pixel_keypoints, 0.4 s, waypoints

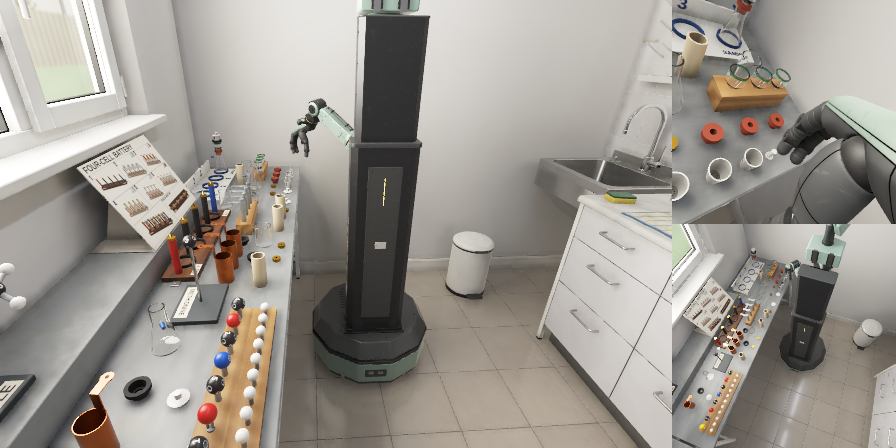R -180 -368 1806, 0 90 44, -64 -34 69, 75, tips 19 9 149, 31 103 150, 8 104 150, -13 48 80. Base. Camera 627, 1 -90 -44

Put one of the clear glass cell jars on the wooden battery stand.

R448360463455400462443393466t500500500i501500500m499501500r500500500 B500500500
